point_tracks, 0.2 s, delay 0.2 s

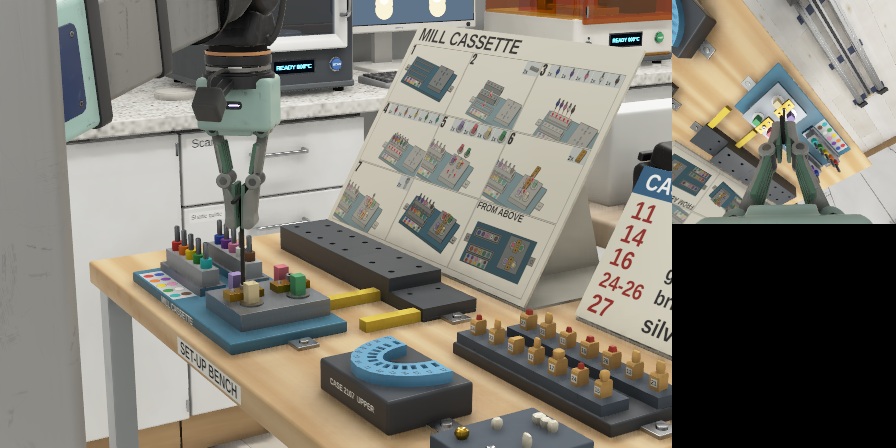R -93 -12 1106, 0 97 24, -99 -4 16, 3. Camera 390, -1 -97 -25
0: (237.9, 89.9, 1.077)
1: (252.1, 211.7, 1.104)
2: (229.6, 210.9, 1.108)

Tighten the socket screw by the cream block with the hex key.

0: (236.9, 83.9, 1.076)
1: (250.2, 204.3, 1.110)
2: (231.6, 206.7, 1.101)
